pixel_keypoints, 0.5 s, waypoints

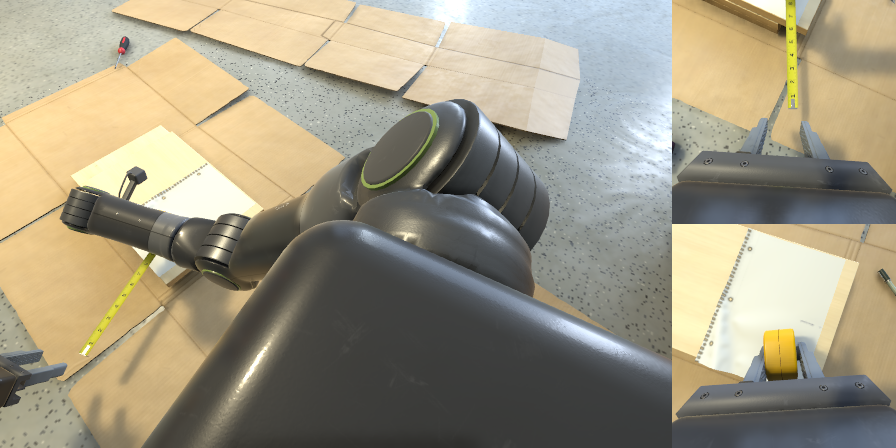R -386 12 803, 13 17 98, 95 26 -17, 39. L -503 241 618, 17 18 97, 92 33 -22, 46. Camera 799, 0 -55 -83

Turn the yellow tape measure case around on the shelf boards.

R302512540325515536352532529 L136731500
